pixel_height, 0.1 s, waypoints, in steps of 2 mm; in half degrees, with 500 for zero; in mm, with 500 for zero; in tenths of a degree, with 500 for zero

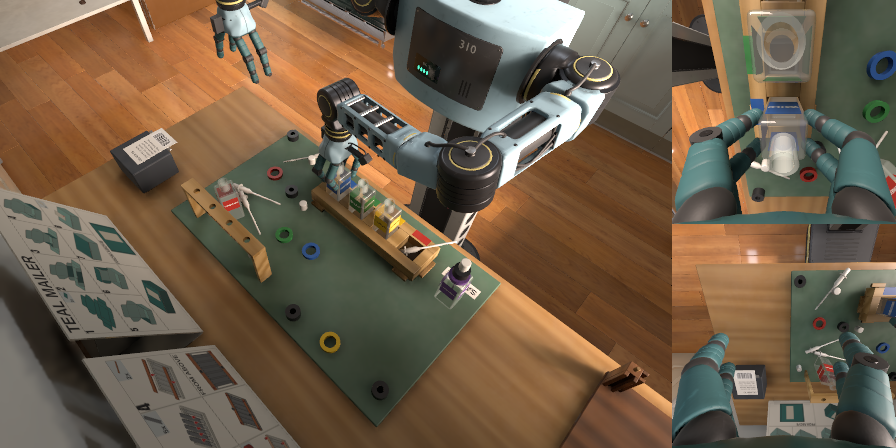R -211 584 854, 0 100 0, 70 0 -71, 112, tips 19 -66 131, 19 66 131, -19 66 131, -19 -66 131. L 9 754 656, 0 100 -1, -72 0 -70, 40, tips 19 27 130, 19 -29 131, -19 -29 131, -19 28 130. Base. Camera 1659, 0 83 56, 100 -1 0

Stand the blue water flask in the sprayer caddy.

R242060537500500500500 L337175451500499500485t500487496i500522493m500522493r500479494 B500500500
